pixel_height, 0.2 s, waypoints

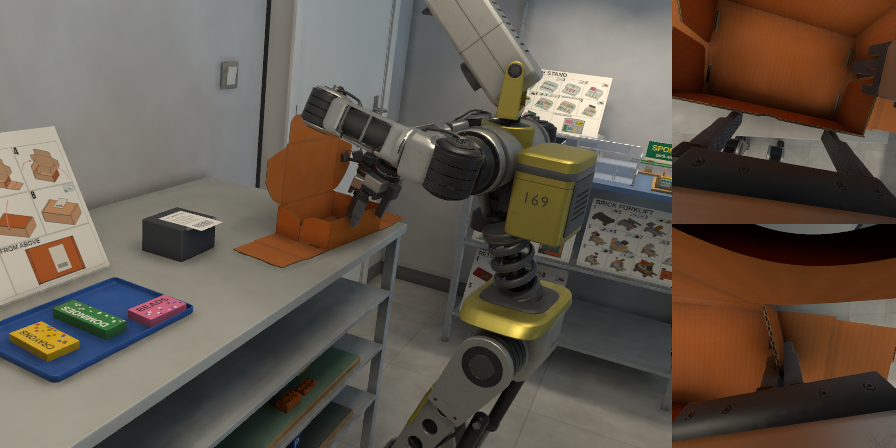R 90 523 1696, -28 96 9, 28 0 96, 3. L 125 476 1534, -26 95 18, 57 0 82, 110. Base. Camera 540, 3 31 95, 100 -10 0

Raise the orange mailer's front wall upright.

R351217007505499517501 L364215065500500500500 B500500500
